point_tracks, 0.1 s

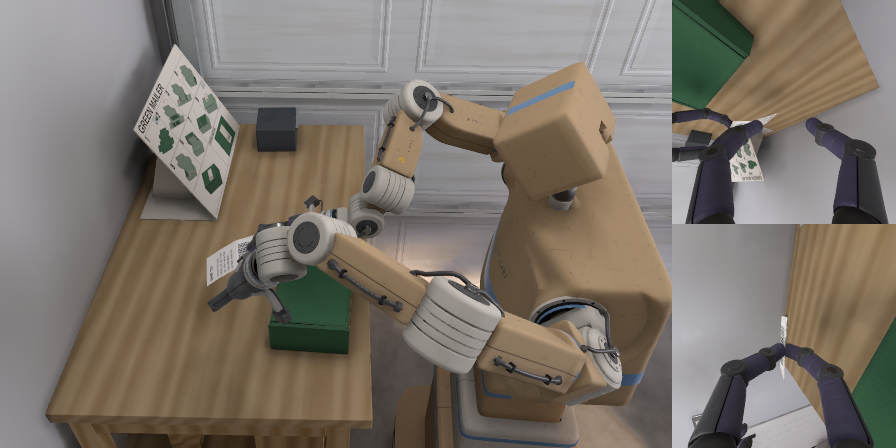R -159 48 1189, -92 27 29, 40 63 67, 0, tips 0 -5 145, 0 6 146. L -173 117 1040, -41 32 85, -71 47 -52, 50, tips 0 34 146, 0 -33 147. Base. Camera 1825, 1 -74 -67
0: (309.3, 230.7, 1.155)
1: (251.4, 244.2, 1.183)
2: (256.3, 250.3, 1.196)
3: (0.000, -0.005, 0.145)
4: (0.000, 0.006, 0.146)
10: (255.3, 274.1, 0.937)
11: (217.6, 302.2, 1.021)
12: (250.3, 280.6, 1.058)
13: (0.000, 0.034, 0.146)
14: (0.000, -0.033, 0.147)
base: (0.000, 0.000, 0.000)

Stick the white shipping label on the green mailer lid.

0: (308.1, 230.5, 1.156)
1: (250.3, 244.0, 1.184)
2: (255.3, 250.2, 1.197)
3: (0.000, 0.015, 0.133)
4: (0.000, -0.025, 0.126)
10: (254.3, 274.1, 0.938)
11: (216.7, 302.2, 1.023)
12: (249.5, 280.5, 1.059)
base: (-0.007, 0.005, -0.013)
